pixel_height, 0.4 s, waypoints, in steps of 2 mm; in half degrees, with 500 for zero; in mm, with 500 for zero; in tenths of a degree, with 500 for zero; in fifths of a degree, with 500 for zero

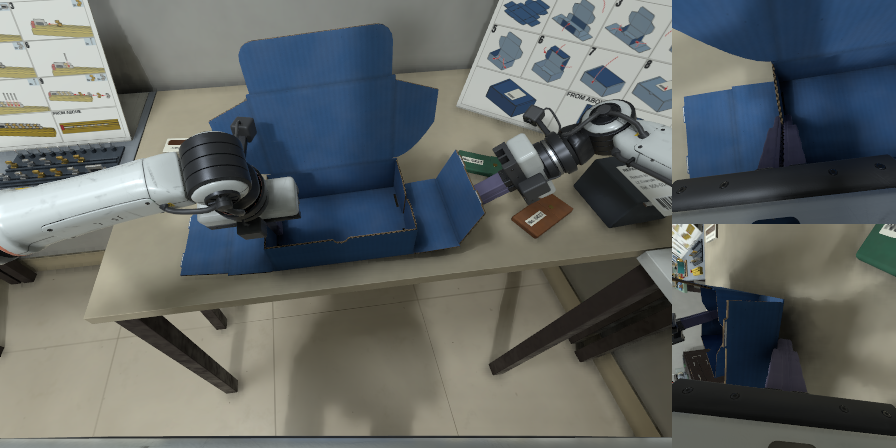R 201 475 373, -74 67 -7, 66 75 8, 0. L -109 478 340, 5 93 38, 99 -9 9, 2. Base. Head 0 54. Camera 1297, 0 81 59, 100 0 0

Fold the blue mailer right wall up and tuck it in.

R442204422509500509501 L274228408499500509498 B500500500
